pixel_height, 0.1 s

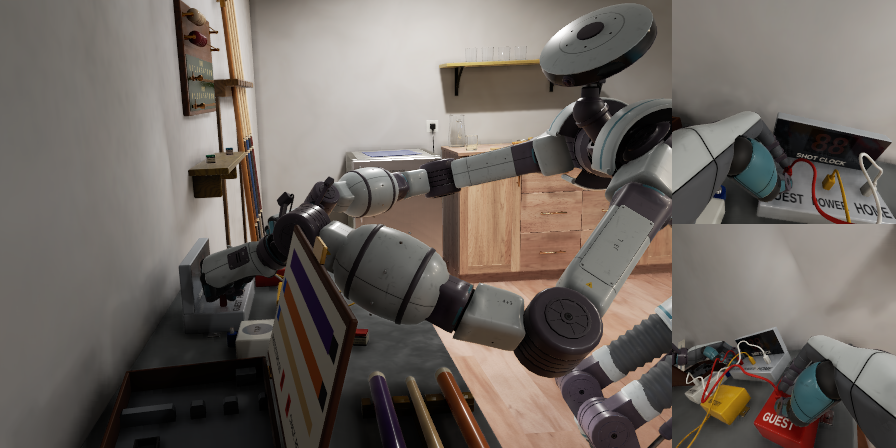R -131 374 1489, 13 54 -83, -97 -11 -22, 1, tips 20 43 153, 26 74 155, 9 56 79. L -235 371 1166, -25 72 65, 94 0 35, 1, tips 19 -43 153, 26 -74 156, 9 -56 79. Base. Camera 441, -1 20 98, 100 4 0

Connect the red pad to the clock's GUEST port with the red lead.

R288251068500500500501t501499500i501502500m500499500 L223293070500500500501t501501500i500498500m500501500 B500500500
